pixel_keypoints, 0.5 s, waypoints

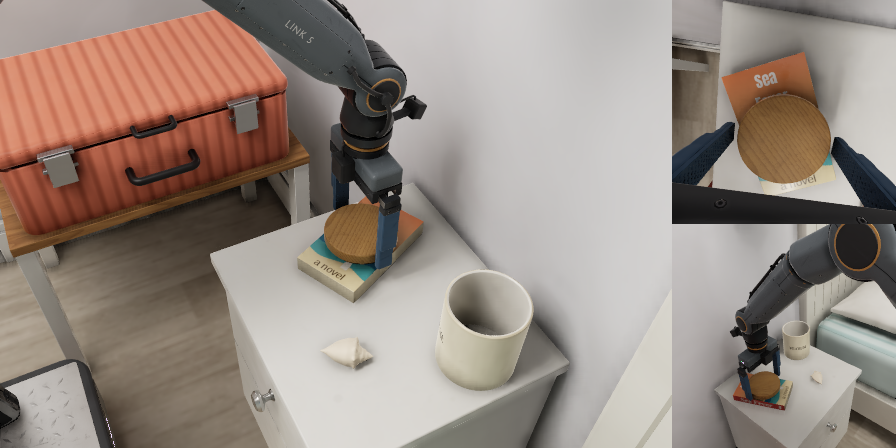R 39 9 1044, -1 70 71, 45 64 -62, 128. Camera 801, 0 -70 -71

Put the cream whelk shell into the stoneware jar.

R525437429513494425532566446
